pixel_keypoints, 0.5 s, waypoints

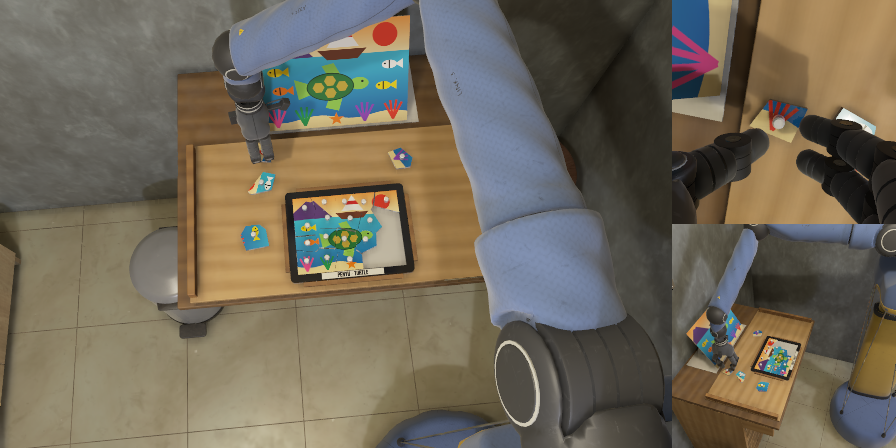R -183 -190 1431, 0 36 93, 24 90 -35, 22, tips 0 -23 177, 15 21 178, -15 21 178. Base. Camera 1348, 0 -35 -94

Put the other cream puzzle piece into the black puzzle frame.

R413343507417368508422393506t500499499i500500500m500500500 B500500500
